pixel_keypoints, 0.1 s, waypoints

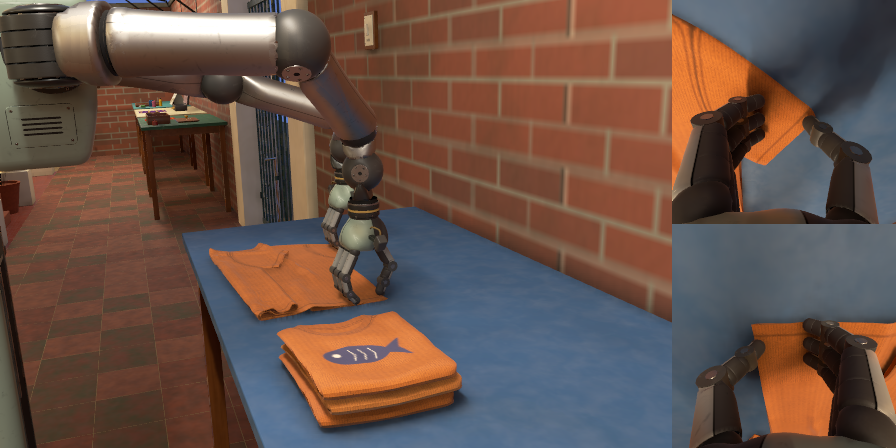R 57 127 1257, 3 97 24, -92 12 -36, 44, tips 0 -31 145, 23 30 146, 0 30 146, -23 30 147. L 33 42 1606, 4 97 24, 93 -13 35, 44, tips 0 31 145, 23 -30 147, 0 -30 147, -23 -30 147. Base. Camera 445, -4 -97 -24

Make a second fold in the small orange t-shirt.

R527510501544596501512604500t500500500i500500500m500500500r500500500 L510455500525523501498529500t500500500m500500500r500500500
